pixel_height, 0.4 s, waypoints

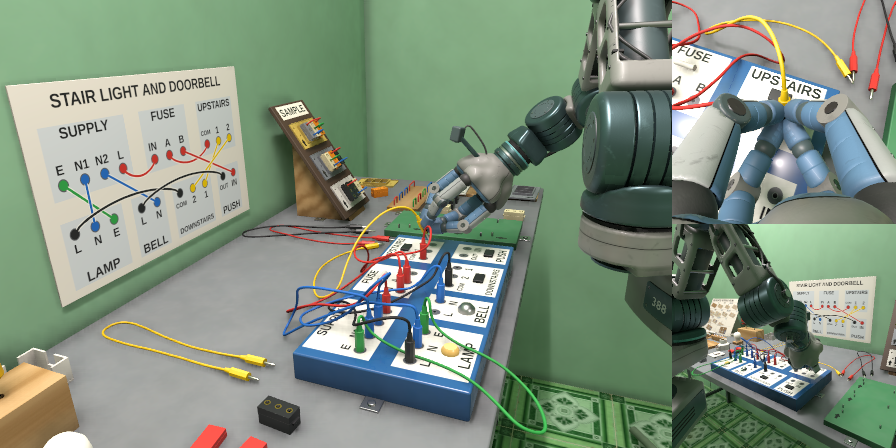R 163 307 860, -76 65 5, 51 54 67, 1, tips 0 -12 158, 13 0 159, 0 8 156, -9 0 157. Base. Camera 396, -2 33 94, 100 5 0

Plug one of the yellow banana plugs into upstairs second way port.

R432223086500500499499t500522486i468500477m500473480r528500480 B500500500
